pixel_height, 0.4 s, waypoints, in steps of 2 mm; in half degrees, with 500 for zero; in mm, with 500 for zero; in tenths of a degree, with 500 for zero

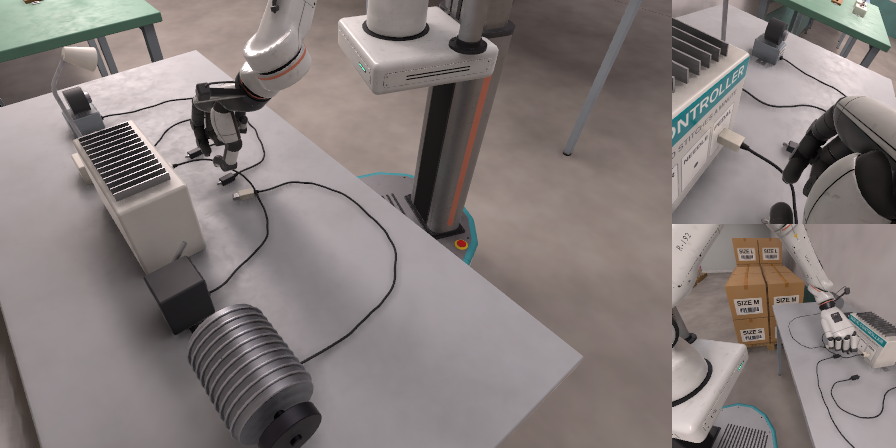R -246 539 702, -22 96 -15, -63 -2 78, 10, tips 23 44 154, 25 90 156, 9 61 101, -14 58 86, -31 57 80. Base. Camera 1457, 0 71 70, 100 0 0

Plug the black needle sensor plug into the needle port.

R231170444499491499499t501500500i500499500m499501504r500498506l501499503 B499501500
